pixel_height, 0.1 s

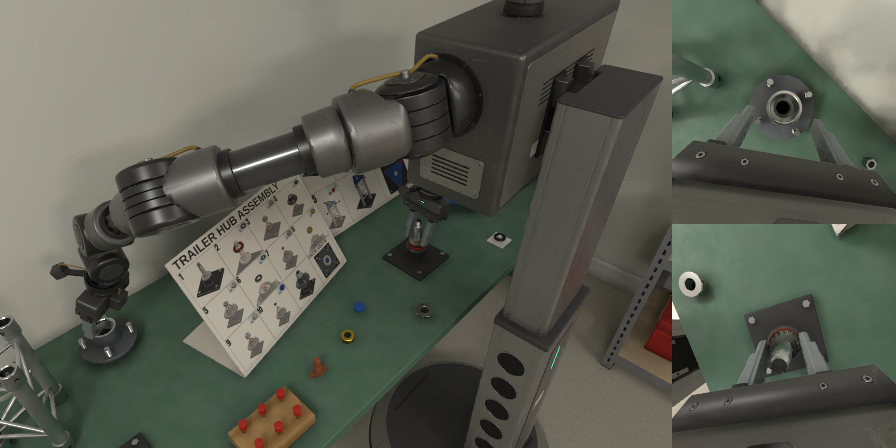R 177 809 955, -23 95 -19, -65 0 76, 42. L -542 779 683, -37 92 10, 26 0 96, 78. Base. Camera 885, -3 62 78, 100 4 0

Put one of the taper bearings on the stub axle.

R416237072500500500495 L102317106 B500500500
